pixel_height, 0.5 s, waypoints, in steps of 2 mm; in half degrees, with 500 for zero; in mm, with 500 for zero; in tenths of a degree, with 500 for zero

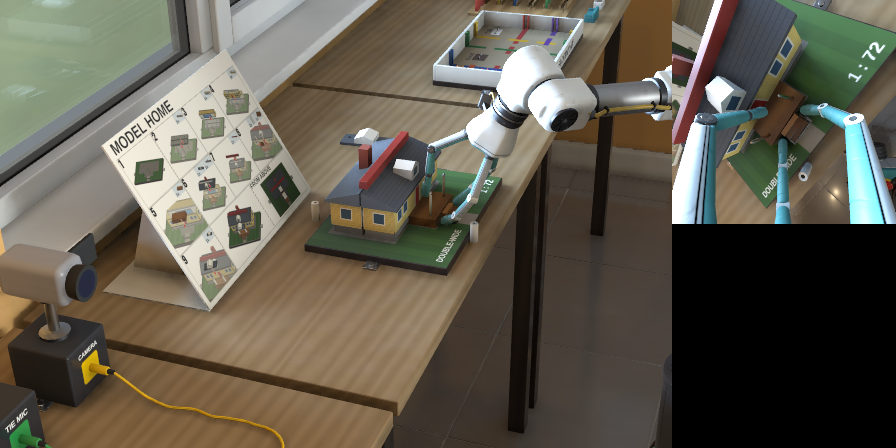R 149 912 1705, -46 87 20, 81 50 -31, 60, tips 0 -35 199, 33 17 201, -33 17 202. Base. Camera 1750, -2 48 87, 100 4 0

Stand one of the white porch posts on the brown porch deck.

R447194428495498495496i496500499m504500498
